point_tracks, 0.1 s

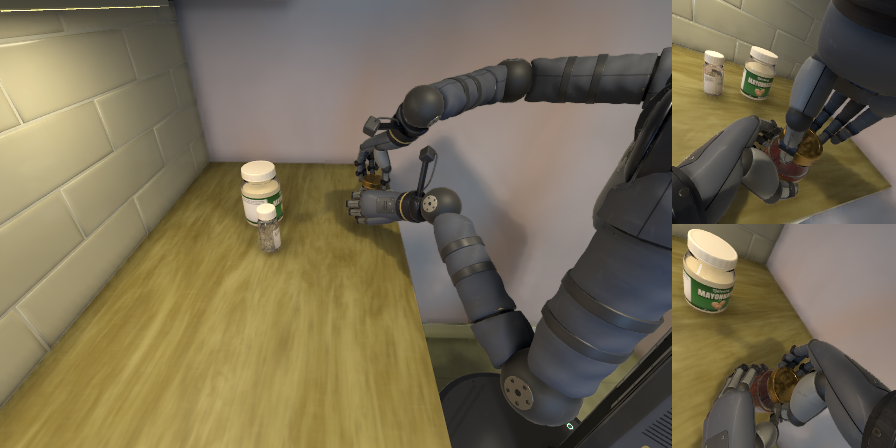R 84 -101 758, -3 82 58, -53 -50 68, 50, tips 5 14 123, 23 77 125, 7 82 125, -13 78 122, -27 85 110. L 88 -60 792, -2 -7 100, 100 0 2, 62, tips 9 -9 124, 23 -85 126, 5 -87 126, -12 -88 121, -28 -82 109. Camera 450, 1 -82 -57
0: (375.7, 130.3, 0.689)
1: (380.1, 186.6, 0.734)
2: (361.9, 174.4, 0.782)
3: (0.005, 0.014, 0.123)
4: (0.023, 0.077, 0.125)
5: (0.007, 0.082, 0.125)
6: (-0.013, 0.078, 0.122)
7: (-0.027, 0.085, 0.110)
10: (378.1, 198.2, 0.672)
11: (387.3, 198.8, 0.792)
12: (354.2, 198.8, 0.791)
13: (0.009, -0.009, 0.124)
14: (0.023, -0.085, 0.126)
15: (0.005, -0.087, 0.126)
16: (-0.012, -0.088, 0.121)
17: (-0.028, -0.082, 0.109)

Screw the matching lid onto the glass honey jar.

0: (375.5, 131.3, 0.694)
1: (378.3, 185.8, 0.743)
2: (364.9, 176.3, 0.782)
3: (0.018, 0.041, 0.118)
4: (0.021, 0.066, 0.123)
5: (0.005, 0.073, 0.123)
6: (-0.013, 0.073, 0.121)
7: (-0.027, 0.087, 0.110)
10: (378.5, 199.7, 0.674)
11: (383.2, 199.7, 0.795)
12: (356.2, 200.3, 0.792)
13: (0.024, -0.056, 0.111)
14: (0.020, -0.060, 0.122)
15: (0.005, -0.072, 0.123)
16: (-0.012, -0.080, 0.121)
